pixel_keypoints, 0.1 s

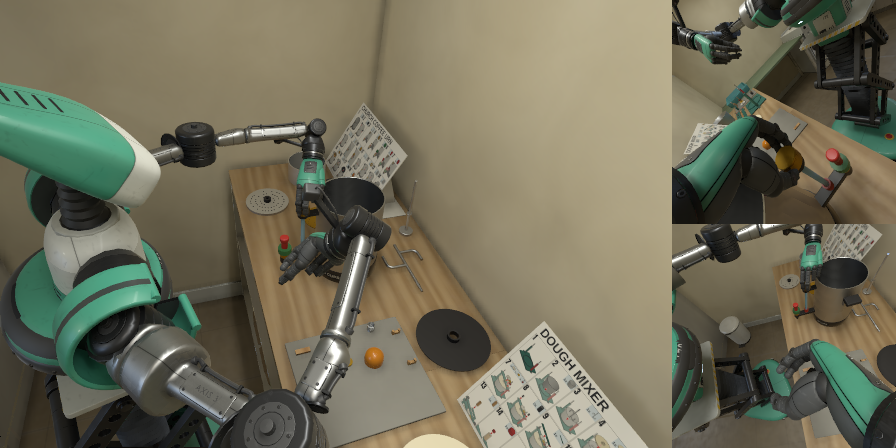R -94 94 854, -71 65 26, 8 -29 95, 29, tips 15 25 124, 24 69 125, 6 69 125, -10 40 66, -21 39 60. L -91 -46 1269, -7 87 49, 4 -48 87, 30, tips 18 -24 124, 25 -70 126, 6 -69 125, -10 -43 56, -22 -42 51. Base. Camera 1034, 6 -77 -64

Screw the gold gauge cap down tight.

R495510501447579497453563504t500499500i500500500m500500500r500500500 L468415500468469495466477505t497484496i498511497m500508497r500500500l501501501 B500500500
